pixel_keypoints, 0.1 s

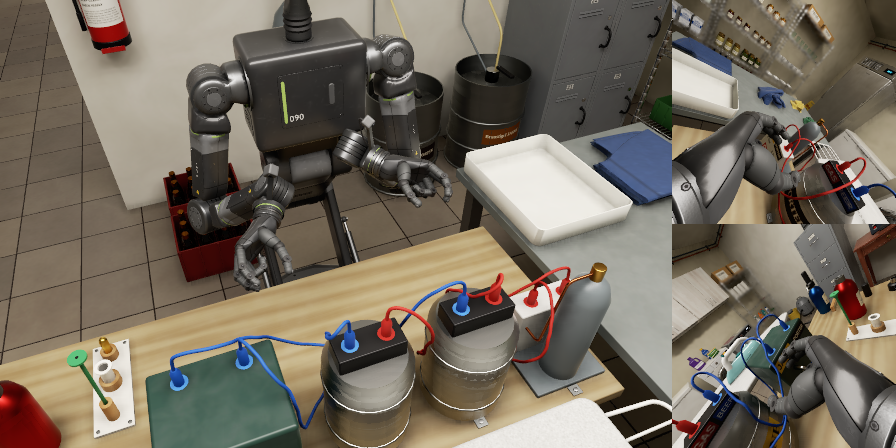R -123 98 991, 52 72 -47, -85 37 -37, 52, tips 15 13 124, 24 80 125, 6 80 125, -10 40 66, -21 39 60. L 201 -55 1095, 34 78 -53, -94 25 -23, 51, tips 15 -14 124, 24 -80 125, 6 -80 125, -10 -40 66, -22 -39 59. Base. Camera 1002, -3 -75 -67

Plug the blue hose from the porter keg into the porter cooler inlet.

R408509500450567498419588501t500500500i500500500m500500500r500500500l500500500 L570400499580467500607455498i500500500m500500500r500500499l501499499 B500500500
